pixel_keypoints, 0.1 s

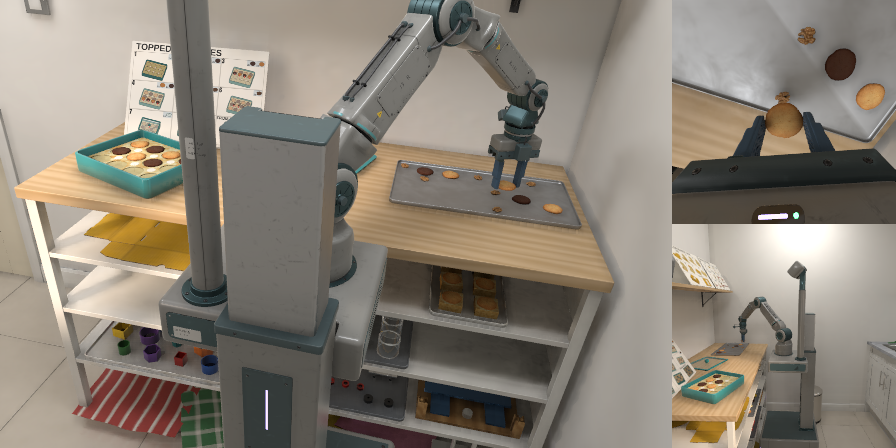R 421 -103 1304, -5 86 51, 97 -8 23, 48. Base. Camera 630, 6 -86 -50

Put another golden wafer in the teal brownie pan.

R653353496632423496653421496
